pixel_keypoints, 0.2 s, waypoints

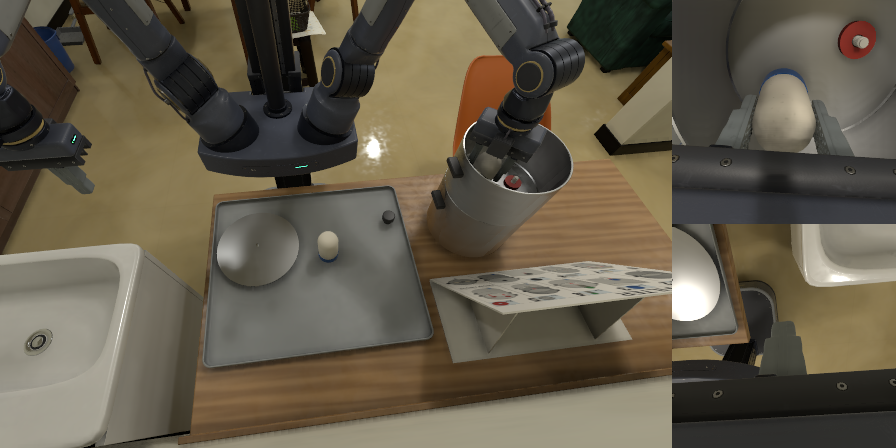R -451 -68 552, -1 50 86, -99 10 -6, 0. L 312 -116 647, 0 50 86, 83 48 -28, 49. Base. Camera 735, 1 -51 -86

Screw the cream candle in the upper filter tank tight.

R192367500256441500241442500 L674351503657432496637402508 B500500500
